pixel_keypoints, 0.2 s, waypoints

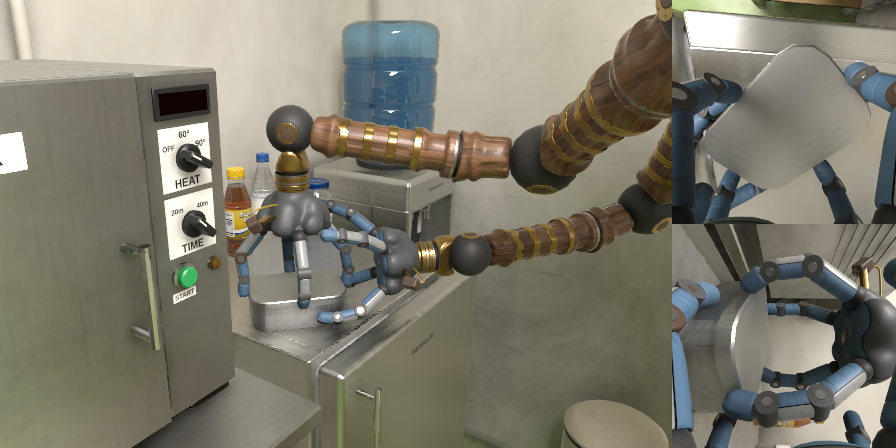R -28 76 1059, -99 7 -10, -11 -89 44, 195, tips 0 -98 179, 127 0 168, 0 127 168, -93 2 178. L -75 109 1059, 0 95 32, -97 8 -22, 169, tips 0 93 179, 70 -2 179, 0 -96 179, -69 -2 179. Camera 1352, 0 -95 -32

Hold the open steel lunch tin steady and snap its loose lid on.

R548553499490641500479485498t500505501i500500500m500500500r507496501 L457497500411596501504582498t500468500i462500491m500542500r538501491
